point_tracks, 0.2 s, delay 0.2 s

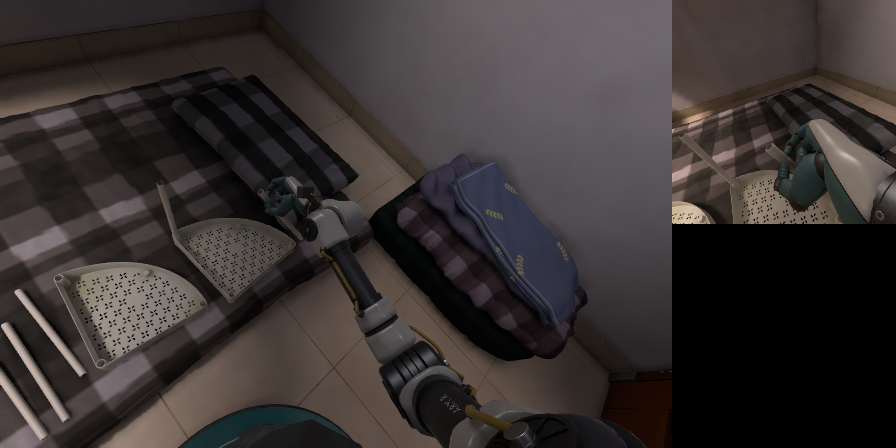R -172 -53 740, -89 27 37, -6 -87 49, 0, tips 17 36 105, 18 58 107, 6 45 63, -10 42 57, -20 38 54. Base. Head -36 35. Camera 1021, 29 -48 -82
0: (305.8, 185.1, 0.695)
1: (262.8, 204.5, 0.735)
2: (263.3, 197.4, 0.745)
3: (0.017, 0.036, 0.105)
4: (0.018, 0.058, 0.107)
5: (0.006, 0.045, 0.063)
6: (-0.010, 0.042, 0.057)
7: (-0.020, 0.038, 0.054)
base: (0.000, 0.000, 0.000)
head: (-0.635, 0.604)

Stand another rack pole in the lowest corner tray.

0: (304.5, 187.6, 0.702)
1: (261.3, 206.2, 0.740)
2: (261.9, 199.2, 0.750)
3: (0.020, 0.053, 0.096)
4: (0.021, 0.041, 0.097)
6: (-0.010, 0.042, 0.056)
7: (-0.020, 0.039, 0.054)
